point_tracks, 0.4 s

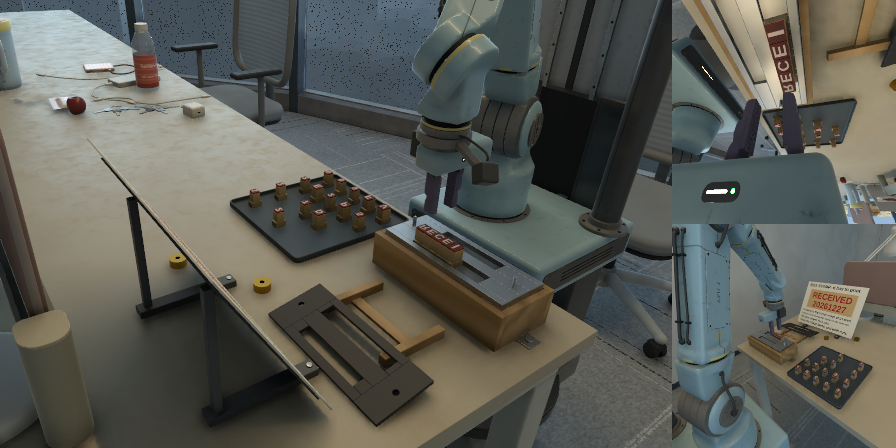R 134 -28 749, -4 86 50, -81 27 -52, 27. Camera 1211, 5 -87 -49
0: (445.4, 118.2, 0.689)
1: (445.3, 198.3, 0.761)
2: (420.6, 206.8, 0.737)

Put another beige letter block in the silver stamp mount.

0: (410.7, 97.2, 0.766)
1: (413.5, 171.7, 0.838)
2: (390.4, 178.6, 0.814)
